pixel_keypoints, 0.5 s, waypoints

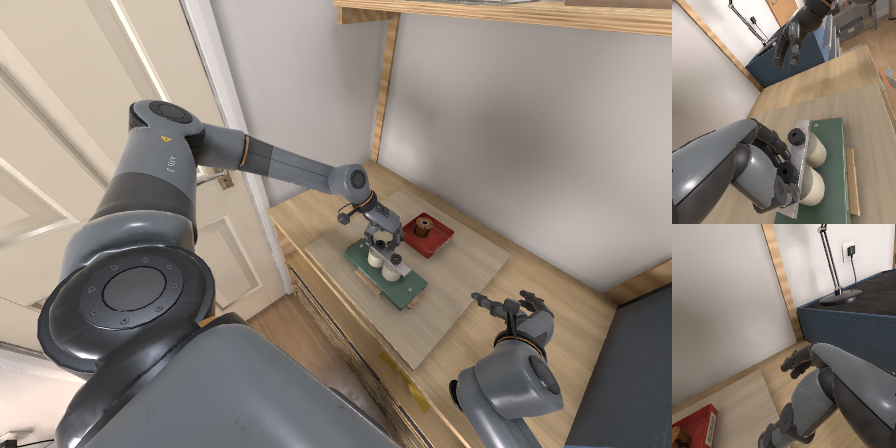R 363 164 489, 4 -20 98, 100 4 -4, 85, tips 17 -4 124, 28 97 125, 6 97 124, -13 40 67. L 129 57 642, 0 68 73, -98 -15 13, 34, tips 17 -22 124, 26 -72 125, 6 -72 125, -13 -40 66. Base. Camera 639, 0 -68 -73

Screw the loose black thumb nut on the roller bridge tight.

R713667500638608500690612500t500500500i500500500m500500500r500500500 L551483500536526498550529501t500493500i499511500m500509500r500500500 B500500500
